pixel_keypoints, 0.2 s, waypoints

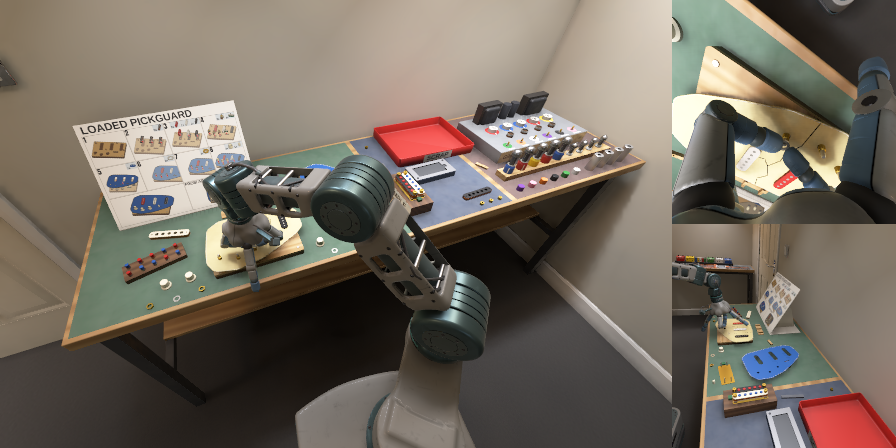R -219 64 790, -3 53 84, -98 13 -12, 7, tips 0 -15 127, 117 0 144, 0 12 127, -118 0 143. Base. Head -13 47. Camera 647, 0 -69 -73

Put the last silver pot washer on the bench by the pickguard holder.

R426479448438519454431520455t500501499i500500500m500498498r500500499 B500500500
